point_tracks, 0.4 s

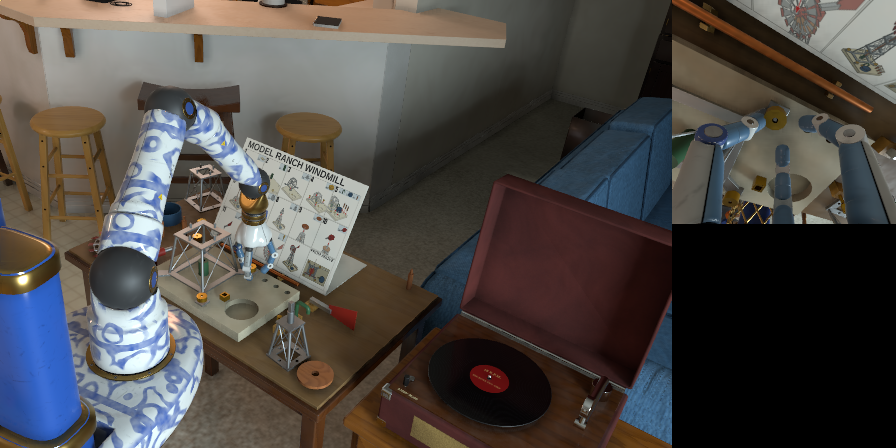R -212 117 1643, -8 85 51, 77 38 -51, 40, tips 0 -32 148, 24 14 147, -23 11 146. Base. Camera 1009, 8 -86 -51
0: (252.6, 229.0, 1.581)
1: (243.8, 263.9, 1.658)
2: (260.4, 273.8, 1.627)
3: (0.000, -0.032, 0.148)
4: (0.024, 0.014, 0.147)
5: (-0.023, 0.011, 0.146)
base: (0.000, 0.000, 0.000)

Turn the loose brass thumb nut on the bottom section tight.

0: (262.3, 223.6, 1.608)
1: (253.5, 258.5, 1.684)
2: (269.6, 267.7, 1.654)
3: (0.000, -0.026, 0.146)
5: (-0.024, 0.014, 0.147)
base: (0.000, 0.000, -0.001)
